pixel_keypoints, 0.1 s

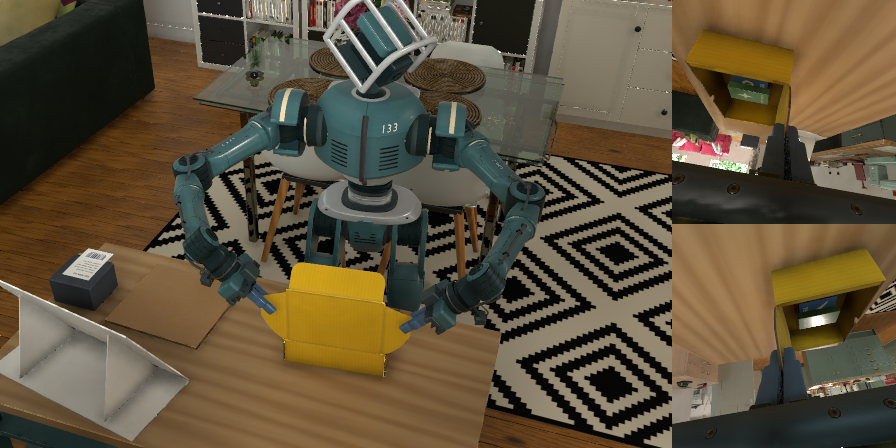R -145 183 1619, 68 67 30, 19 -56 81, 2. L 152 218 1572, -71 49 50, -20 54 -82, 3. Base. Camera 1252, 1 -82 -58

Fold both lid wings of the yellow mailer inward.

R395568500433625502435618498 L613613500569653502570646498 B500500500
